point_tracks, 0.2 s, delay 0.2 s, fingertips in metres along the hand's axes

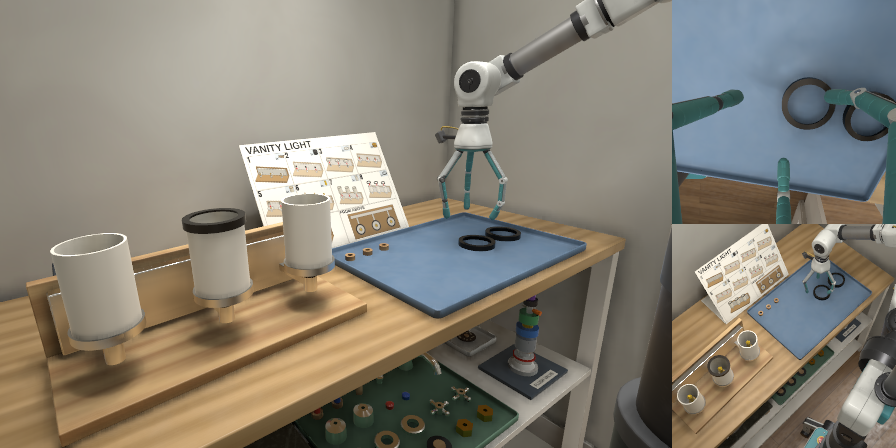R 313 -30 963, 3 96 29, 96 -12 27, 100, tips 0 -57 199, 49 28 199, -49 28 199. Base. Camera 369, -3 -95 -30
0: (470.9, 159.3, 0.928)
1: (445.2, 213.0, 0.947)
2: (489.4, 207.4, 0.980)
3 thumb: (0.000, -0.057, 0.199)
4 index: (0.049, 0.028, 0.199)
5 middle: (-0.049, 0.028, 0.199)
base: (0.000, 0.000, 0.000)

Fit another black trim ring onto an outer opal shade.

0: (479.7, 175.0, 0.963)
1: (451.5, 224.3, 1.000)
2: (501.1, 222.6, 0.999)
4 index: (0.050, 0.029, 0.200)
